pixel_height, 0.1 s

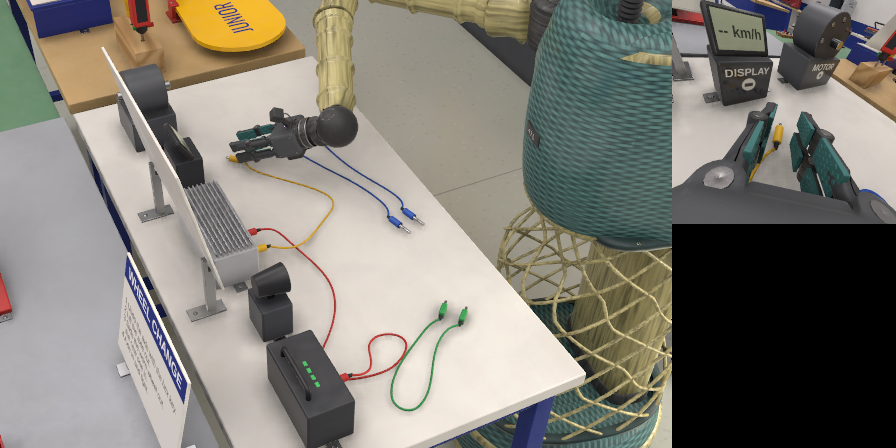R -177 1264 1660, -86 43 26, 29 0 96, 29. Camera 1313, 1 67 74, 100 -2 0

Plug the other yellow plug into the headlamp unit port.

R242149036499499500500
